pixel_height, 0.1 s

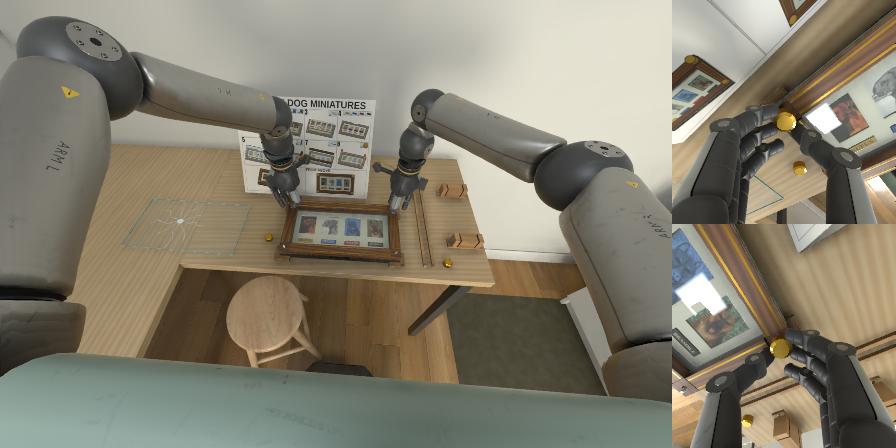R 187 600 496, 0 100 2, 45 -2 89, 16, tips 0 -19 145, 23 10 145, 0 14 146, -23 6 145. L -144 599 511, -2 100 2, 66 3 -75, 14, tips 0 17 144, 23 -14 147, 0 -15 146, -23 -5 145. Base. Head 4 54. Camera 656, 0 82 58, 100 0 0

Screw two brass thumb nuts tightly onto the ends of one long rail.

R396204057500499500485t500509497i500499500m500499500r500500500 L289200057500500500499t500501500i500504499m500501500r500499500 B500500500 E499500
